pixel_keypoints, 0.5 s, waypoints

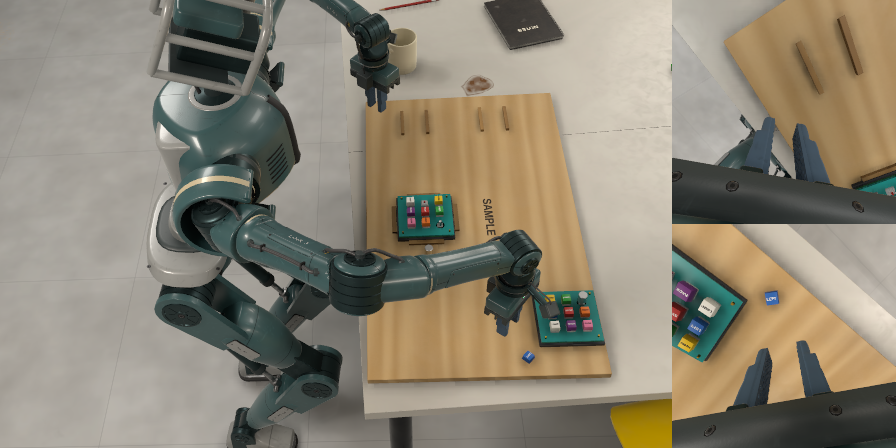R 321 184 1592, 7 65 76, -64 61 -47, 28. L 96 -283 2001, 9 65 76, 73 48 -49, 22. Base. Camera 1450, -8 -65 -76

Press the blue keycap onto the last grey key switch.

R696628513697670512681695513 L537259500 B500500500
